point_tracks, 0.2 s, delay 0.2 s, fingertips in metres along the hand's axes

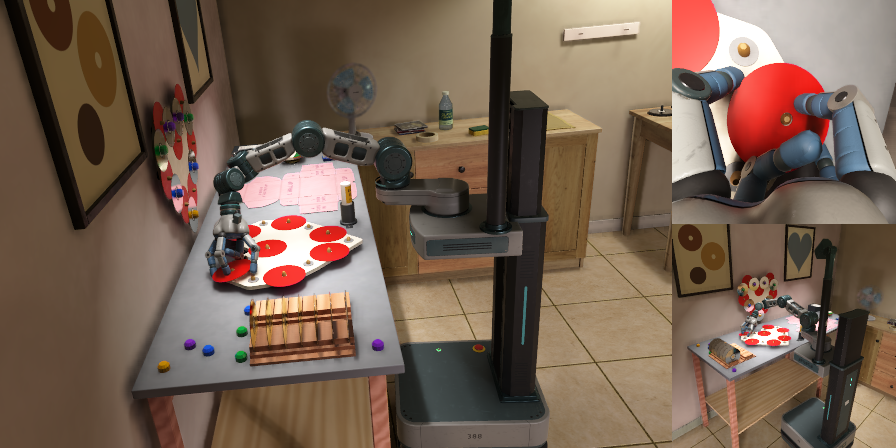R -297 133 1636, 7 99 -15, -91 12 39, 113, tips 0 -68 157, 28 0 157, 0 64 158, 24 0 98. Base. Camera 793, -9 -91 -41
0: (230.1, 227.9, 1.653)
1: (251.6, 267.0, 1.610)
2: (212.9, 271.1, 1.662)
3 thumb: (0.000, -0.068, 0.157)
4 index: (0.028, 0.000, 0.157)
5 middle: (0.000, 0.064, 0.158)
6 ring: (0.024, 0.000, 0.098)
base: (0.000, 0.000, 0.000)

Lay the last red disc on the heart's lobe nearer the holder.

0: (230.2, 228.1, 1.653)
1: (254.0, 266.9, 1.607)
2: (210.8, 271.6, 1.665)
3 thumb: (0.000, -0.078, 0.157)
4 index: (0.028, 0.000, 0.158)
5 middle: (0.000, 0.071, 0.157)
6 ring: (0.023, 0.000, 0.098)
